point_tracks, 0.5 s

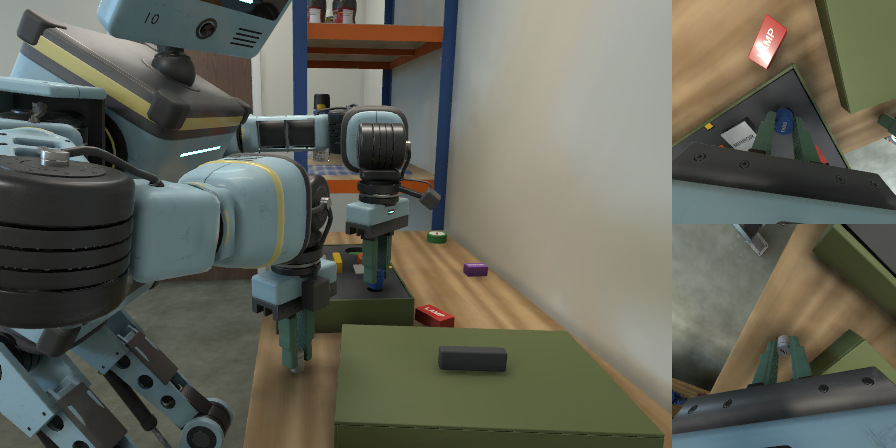R -52 174 632, -1 97 24, 63 -18 75, 17. L 67 81 780, -1 97 24, -64 17 -75, 24. Base. Camera 341, 1 -97 -23
0: (294.9, 267.8, 0.604)
1: (286.3, 358.3, 0.618)
2: (305.7, 347.6, 0.646)
10: (377.7, 200.5, 0.751)
11: (367.5, 275.3, 0.763)
12: (383.0, 268.6, 0.796)
base: (0.000, 0.000, 0.000)

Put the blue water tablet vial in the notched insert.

0: (294.9, 267.6, 0.604)
1: (286.8, 357.9, 0.619)
2: (305.2, 347.7, 0.645)
10: (377.2, 204.6, 0.753)
11: (367.4, 279.0, 0.766)
12: (382.2, 272.4, 0.797)
